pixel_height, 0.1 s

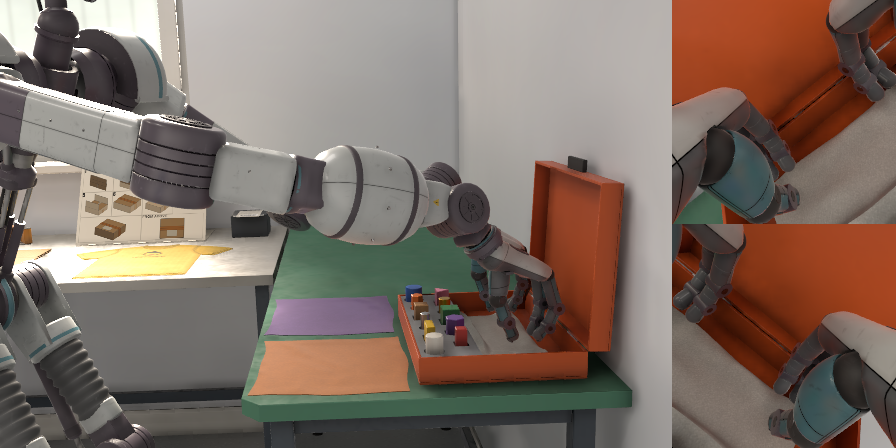R 304 411 1187, 5 100 1, 98 -5 19, 19, tips 21 38 153, 30 78 154, 6 78 154. L 304 409 1348, 5 100 -1, -99 5 16, 17, tips 21 -39 154, 30 -76 155, 6 -77 155. Camera 461, -1 18 98, 100 4 0

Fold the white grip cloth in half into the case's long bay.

R526329049500500501505t500497499i500502500m500502500 L503301049500500501510t500505500i500495500m500495500
